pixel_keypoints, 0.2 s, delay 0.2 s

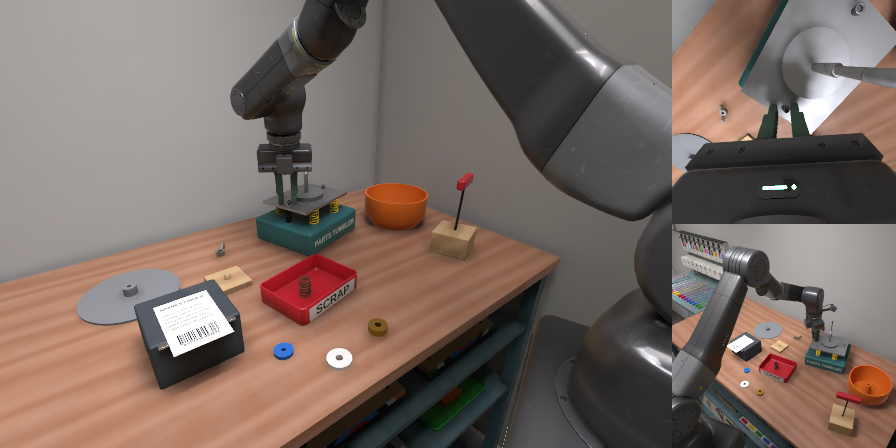R -108 -57 804, -2 86 51, 100 -3 8, 17. Base. Camera 402, 0 -91 -42

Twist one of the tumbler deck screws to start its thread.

R447382498 B500500500
